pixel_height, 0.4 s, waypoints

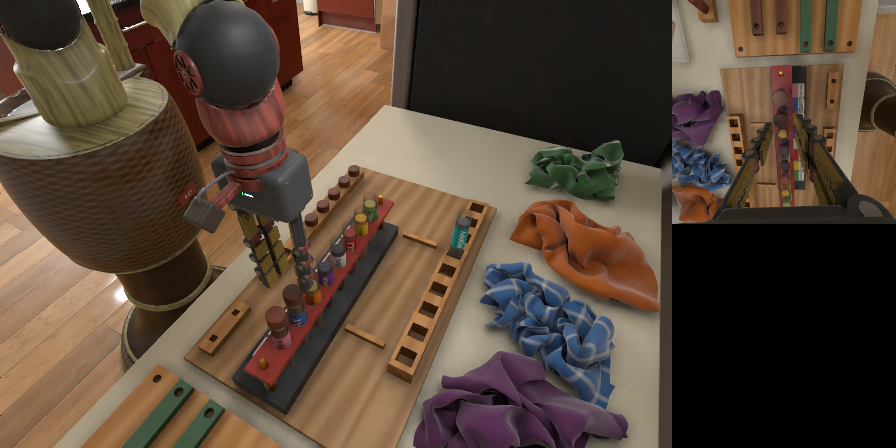R -79 404 322, 6 100 -3, -87 6 49, 35. Camera 595, -3 70 71, 100 4 0

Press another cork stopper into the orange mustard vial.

R284190200500501500500
